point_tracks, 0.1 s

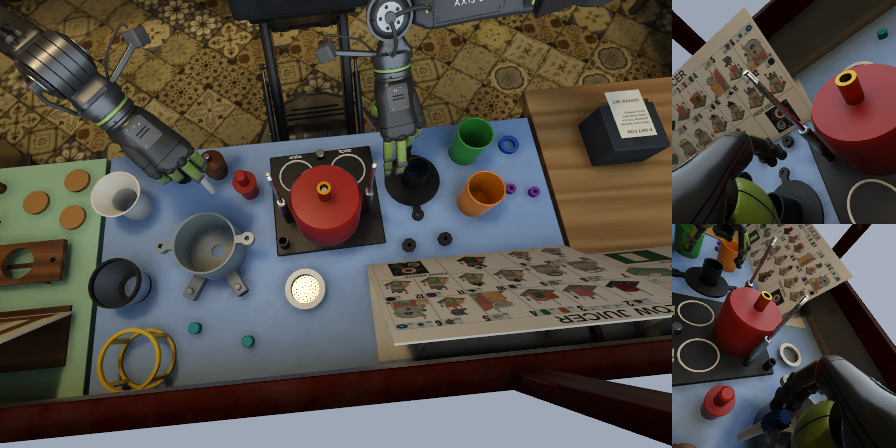R -257 -100 621, 2 29 96, 81 55 -19, 13, tips 15 31 124, 24 60 126, 6 59 125, -10 42 56, -22 41 51. L 92 -151 672, 2 29 96, -24 -93 29, 92, tips 15 7 124, 24 -100 126, 6 -101 125, -10 -40 66, -21 -39 59. Base. Camera 1513, -2 -29 -96
0: (155.0, 129.6, 0.506)
1: (182.9, 161.6, 0.624)
2: (196.8, 171.4, 0.618)
3: (0.015, 0.031, 0.124)
4: (0.024, 0.060, 0.126)
5: (0.006, 0.059, 0.125)
6: (-0.010, 0.042, 0.056)
7: (-0.022, 0.041, 0.051)
10: (391.6, 105.3, 0.557)
11: (375.2, 119.1, 0.688)
12: (391.9, 169.7, 0.655)
13: (0.015, 0.007, 0.124)
14: (0.024, -0.100, 0.126)
15: (0.006, -0.101, 0.125)
16: (-0.010, -0.040, 0.066)
17: (-0.021, -0.039, 0.059)
base: (0.000, 0.000, 0.000)

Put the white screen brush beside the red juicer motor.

0: (180.8, 146.4, 0.498)
1: (207.0, 178.0, 0.614)
2: (215.6, 184.1, 0.610)
3: (0.018, 0.049, 0.118)
4: (0.022, 0.049, 0.122)
5: (0.006, 0.051, 0.122)
6: (-0.010, 0.043, 0.056)
7: (-0.021, 0.041, 0.052)
10: (424.1, 116.6, 0.559)
11: (401.6, 128.5, 0.690)
12: (419.7, 179.2, 0.657)
14: (0.024, -0.099, 0.126)
16: (-0.010, -0.041, 0.066)
